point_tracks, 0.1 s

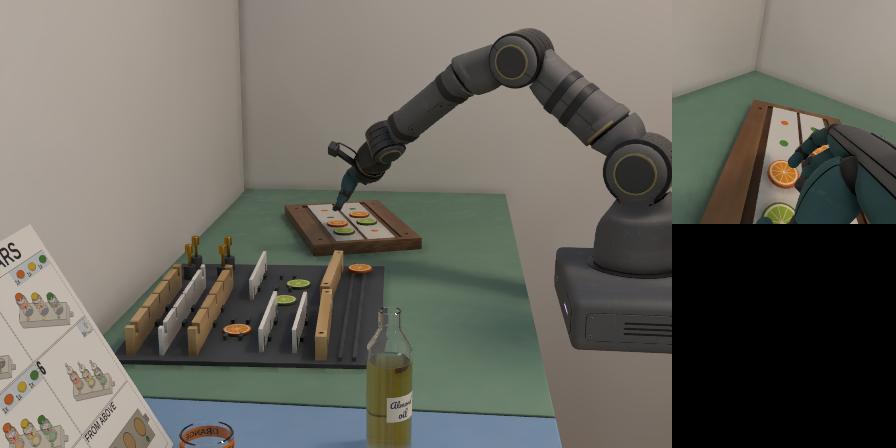R 0 -36 1901, -49 81 31, 11 -29 95, 35, tips 13 7 93, 12 72 94, 5 36 62. Base. Camera 1370, -1 -97 -25
0: (364.9, 155.0, 1.864)
1: (333.4, 208.8, 1.875)
2: (336.5, 201.3, 1.927)
3: (0.013, 0.007, 0.093)
4: (0.012, 0.072, 0.094)
5: (0.005, 0.036, 0.062)
base: (0.000, 0.000, 0.000)

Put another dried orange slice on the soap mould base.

0: (352.3, 160.7, 1.798)
1: (323.0, 218.3, 1.803)
2: (323.0, 210.2, 1.855)
